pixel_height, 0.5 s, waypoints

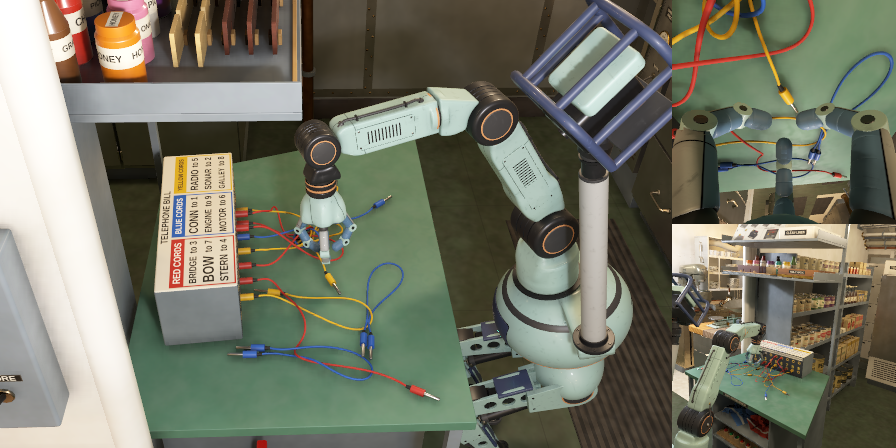R -2 1034 1111, 8 99 -12, 87 -13 -49, 28, tips 0 -22 132, 19 11 133, -19 11 133. Base. Camera 1112, 1 65 76, 100 -2 0

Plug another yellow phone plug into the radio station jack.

R325281000500501500500t500500500i500500500m500500500 B500500500
